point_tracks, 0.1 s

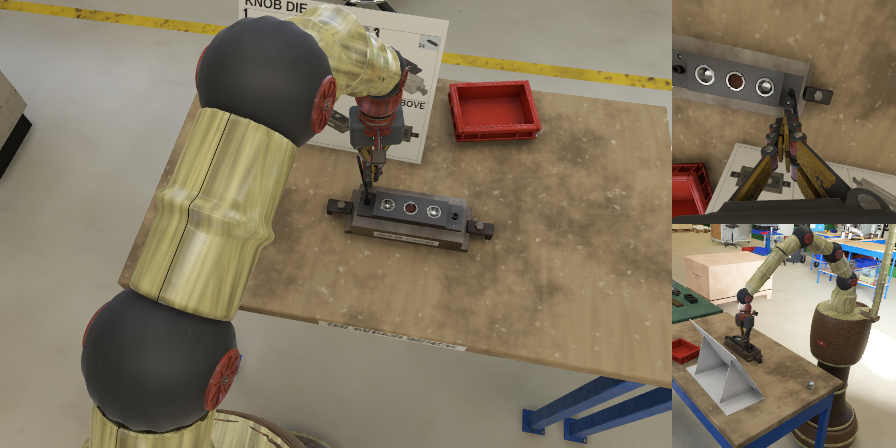R 73 -100 1054, 2 48 88, -100 5 -1, 0. Base. Camera 968, -2 -47 -88
0: (374.2, 135.1, 0.948)
1: (376.5, 172.4, 1.054)
2: (366.4, 172.9, 1.054)
base: (0.000, 0.000, 0.000)

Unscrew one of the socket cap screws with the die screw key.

0: (374.1, 135.0, 0.948)
1: (376.5, 172.3, 1.054)
2: (366.3, 172.8, 1.054)
